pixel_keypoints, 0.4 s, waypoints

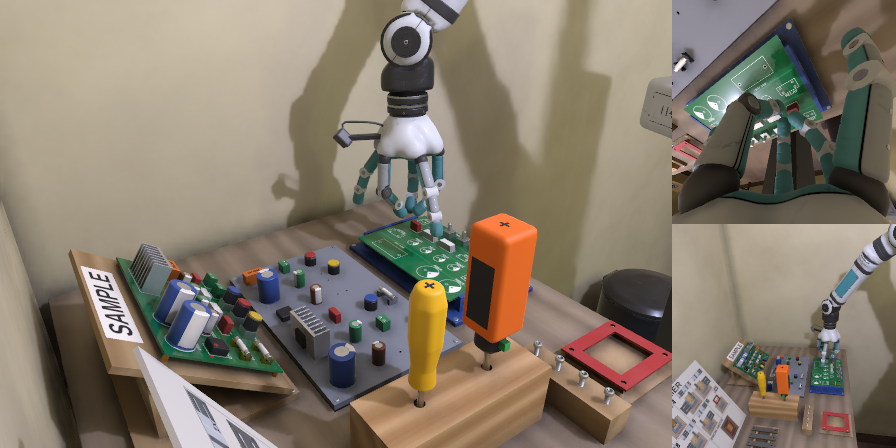R 114 -25 826, 6 92 38, 82 -26 51, 11, tips 0 -13 145, 91 -29 144, 7 11 146, -8 11 146, -92 -30 144. Base. Camera 420, -3 -89 -45

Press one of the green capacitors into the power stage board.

R487391385484520387499501414t500492502i521493486m505505501r497504500l479494485 B500500500
